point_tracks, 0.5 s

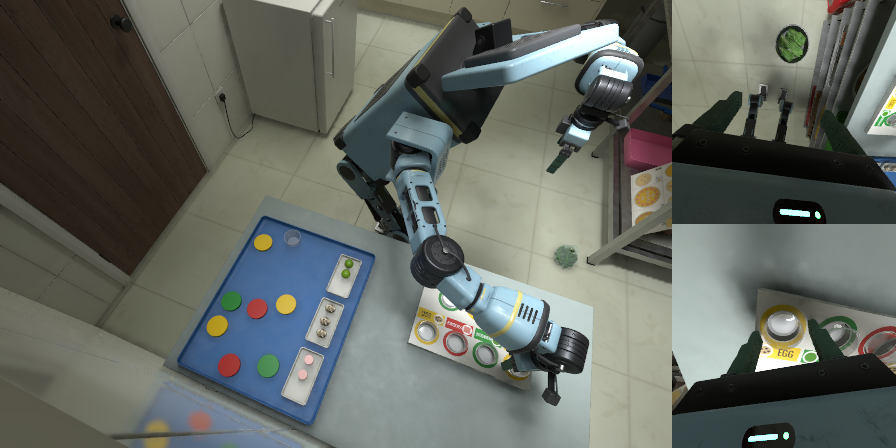R 472 363 896, 0 50 87, -100 4 -2, 64. L 625 -196 984, 0 50 86, -52 74 -43, 110. Base. Camera 1009, 0 -50 -86
0: (542.9, 356.3, 0.792)
1: (535.0, 363.5, 0.897)
2: (502.6, 365.1, 0.895)
10: (582.6, 121.5, 0.880)
11: (550.8, 169.1, 0.956)
12: (562.3, 138.9, 1.012)
base: (0.000, 0.000, 0.000)

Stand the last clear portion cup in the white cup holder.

0: (512.5, 332.8, 0.788)
1: (508.2, 342.8, 0.892)
2: (475.5, 344.4, 0.890)
10: (582.6, 121.4, 0.880)
11: (550.7, 169.0, 0.956)
12: (562.2, 138.8, 1.012)
